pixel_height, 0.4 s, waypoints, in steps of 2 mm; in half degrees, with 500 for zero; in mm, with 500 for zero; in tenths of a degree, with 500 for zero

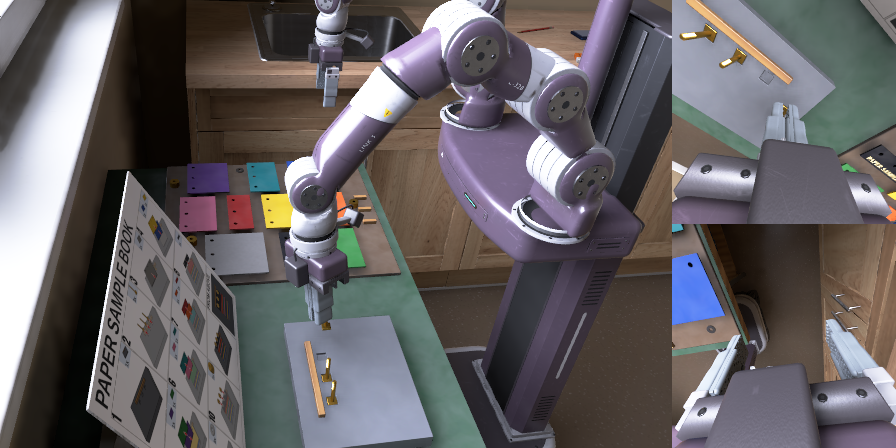R 27 615 1386, 0 100 0, -19 0 98, 94. L 32 676 698, 13 99 -8, -61 14 78, 5. Base. Camera 1555, 5 59 81, 100 -8 0

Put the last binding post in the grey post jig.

R325092469500500500500 L315336435498495499495 B501500500
